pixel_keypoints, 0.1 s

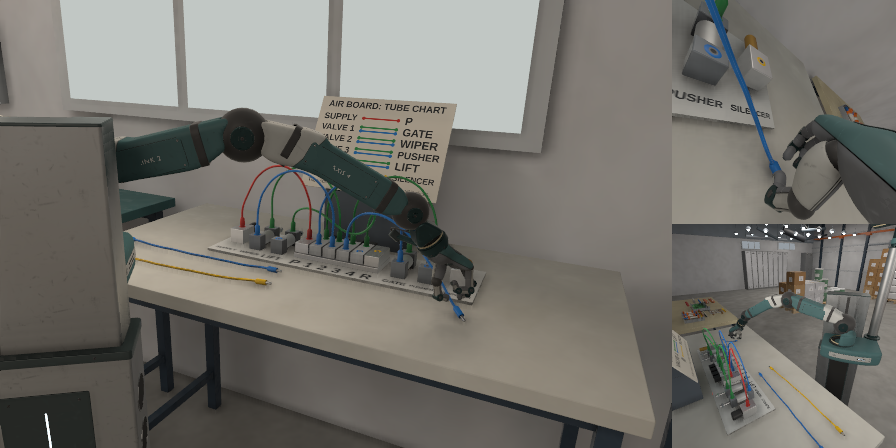R 254 169 1099, 2 99 14, 94 -6 33, 9, tips 18 29 106, 18 64 108, 7 43 74. Base. Camera 502, 4 -96 -29

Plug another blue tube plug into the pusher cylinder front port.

R618539500611621499624619501t501500500i500500500m500500500 B500500500
